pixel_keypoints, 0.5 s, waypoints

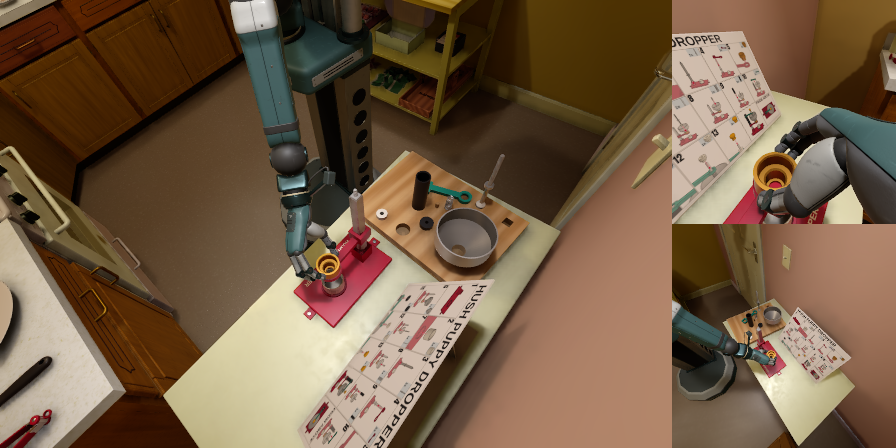R -22 85 716, 60 66 45, -53 75 -39, 45, tips 15 16 125, 24 76 125, 6 76 125. Base. Camera 788, -11 -52 -85

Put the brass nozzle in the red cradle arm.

R452503500498538502480577498t500495500i500505500m500504500 B500500500
